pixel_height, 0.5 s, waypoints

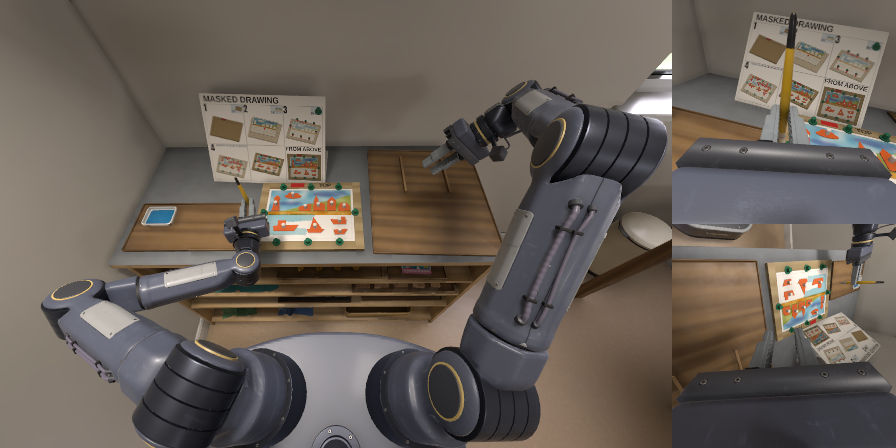R 246 496 515, -64 77 -1, -77 -64 0, 28. L -259 629 497, -18 10 98, 98 -5 19, 11. Base. Head 0 56. Camera 767, 0 83 56, 100 0 0

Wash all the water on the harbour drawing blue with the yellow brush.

R431165271 L286206135501518499489 B500500500 E500500
